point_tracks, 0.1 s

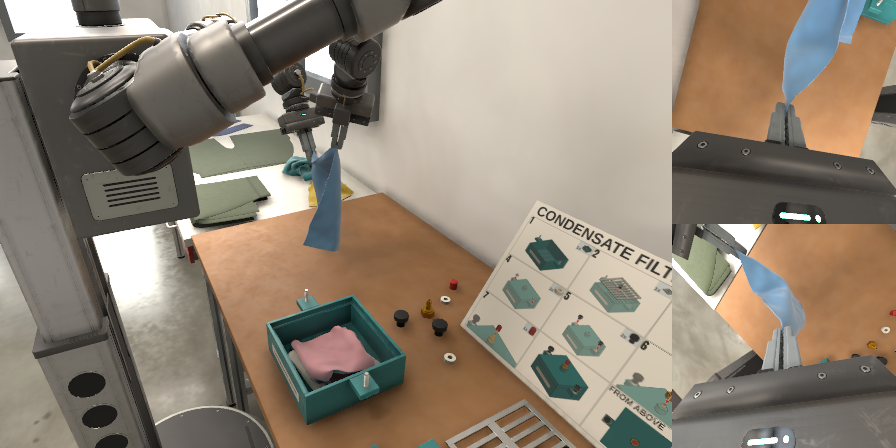R 3 -178 933, -15 64 76, 97 23 0, 2. L -65 -180 1142, 28 95 11, -85 30 -43, 2. Base. Camera 1454, 0 -88 -48
0: (345.8, 93.2, 0.842)
1: (331.5, 139.8, 0.933)
2: (341.5, 142.1, 0.933)
10: (297.5, 110.9, 1.129)
11: (307.1, 156.2, 1.138)
12: (314.3, 154.3, 1.147)
base: (0.000, 0.000, 0.000)

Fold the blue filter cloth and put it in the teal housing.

0: (346.9, 100.1, 0.836)
1: (330.2, 144.1, 0.930)
2: (342.1, 146.2, 0.932)
10: (298.3, 104.3, 1.114)
11: (305.1, 150.9, 1.134)
12: (311.8, 149.4, 1.142)
